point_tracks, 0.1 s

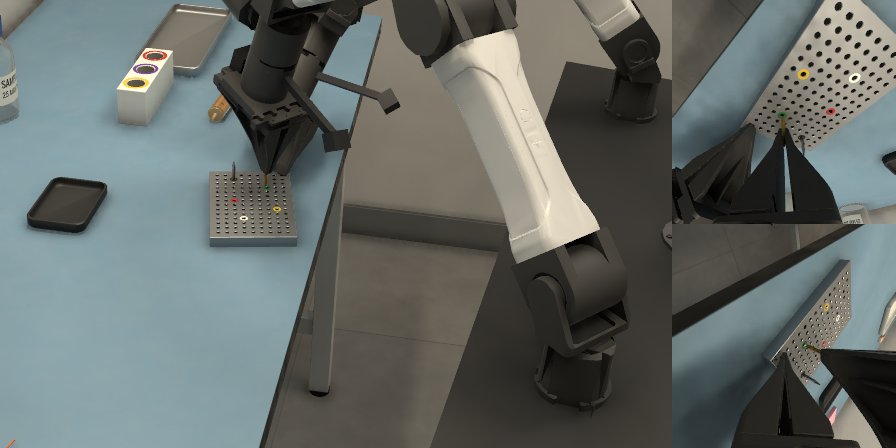R -64 -72 1399, -42 89 -17, -31 -32 -89, 0. L -82 -71 1352, -28 65 71, -73 33 -60, 3. Camera 717, 6 -84 -54
0: (324.9, 82.5, 1.420)
1: (286.9, 168.7, 1.408)
2: (281.2, 162.7, 1.390)
10: (292.4, 91.2, 1.268)
11: (259.7, 166.7, 1.346)
12: (274.0, 161.1, 1.359)

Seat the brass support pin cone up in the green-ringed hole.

0: (324.9, 82.4, 1.420)
1: (286.8, 168.7, 1.409)
2: (281.0, 162.6, 1.390)
10: (292.2, 92.9, 1.269)
11: (260.4, 167.9, 1.348)
12: (273.1, 162.9, 1.360)
